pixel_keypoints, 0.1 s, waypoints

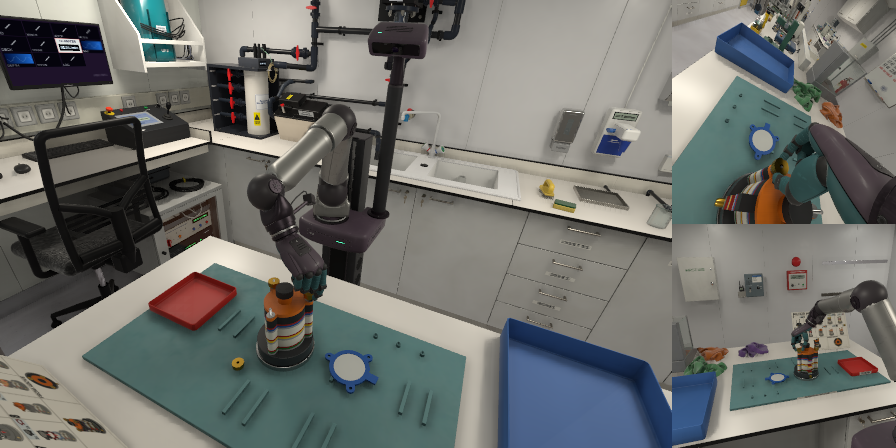R -60 150 721, -6 88 48, 76 35 -55, 8, tips 15 31 123, 15 65 125, 7 45 63, -10 43 56, -22 42 51. Base. Camera 661, 6 -88 -47

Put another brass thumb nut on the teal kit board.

R473520488469587486476594492t502516495i502482494m500499501r500500500l501499500 B500500500
